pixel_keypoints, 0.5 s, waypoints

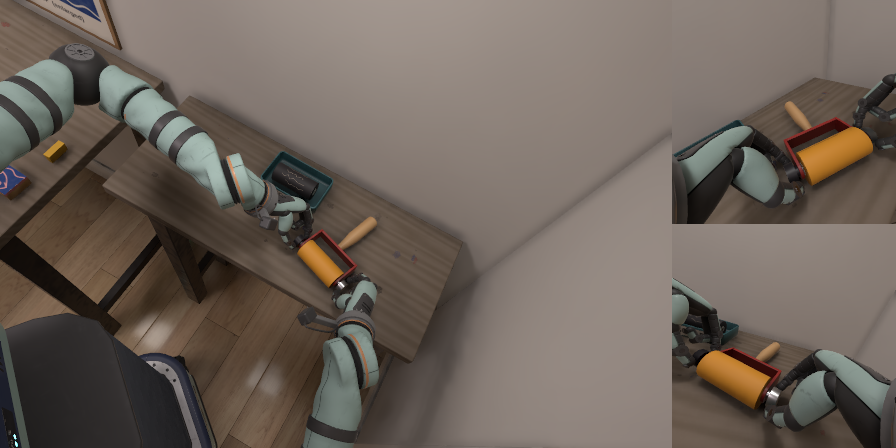R 15 116 812, -38 -5 92, 72 -64 26, 13, tips 12 21 104, 13 57 105, 5 36 62. L -70 28 843, 12 80 59, -67 51 -54, 13, tips 13 -21 104, 13 -57 105, 5 -36 62. Base. Camera 1616, 15 -44 -89

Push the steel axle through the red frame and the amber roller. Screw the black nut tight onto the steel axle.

R534617500503598504511587499t501511497i501490497m500500498 L453440504458524504466517497t501488497i501512496m500500497 B500500500
